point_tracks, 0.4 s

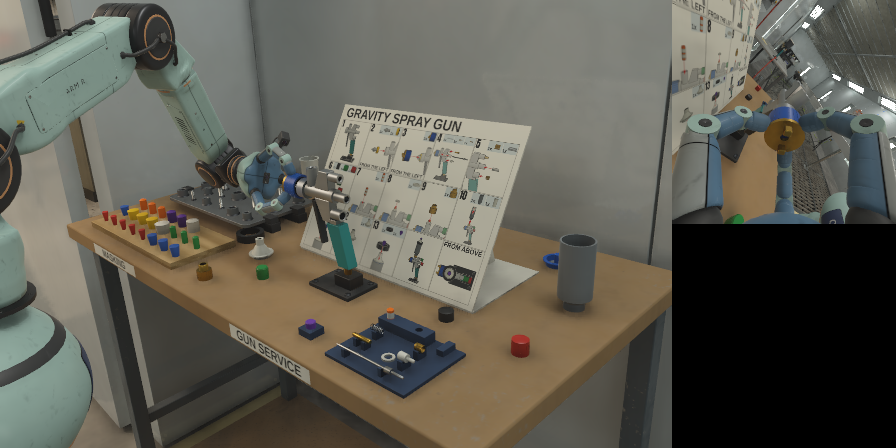R -69 -68 1109, 68 21 -71, -71 -6 -70, 35, tips 0 -25 132, 22 13 132, -22 14 132. Base. Camera 1268, -7 -93 -35
0: (256.1, 173.6, 1.194)
1: (307.7, 185.8, 1.129)
2: (284.1, 182.6, 1.090)
3: (0.000, -0.025, 0.132)
4: (0.022, 0.013, 0.132)
5: (-0.022, 0.014, 0.132)
base: (0.000, 0.000, 0.000)

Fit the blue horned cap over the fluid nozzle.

0: (252.4, 172.6, 1.202)
1: (300.4, 184.3, 1.131)
2: (283.2, 182.1, 1.103)
3: (0.000, -0.018, 0.128)
4: (0.013, 0.008, 0.127)
5: (-0.013, 0.008, 0.127)
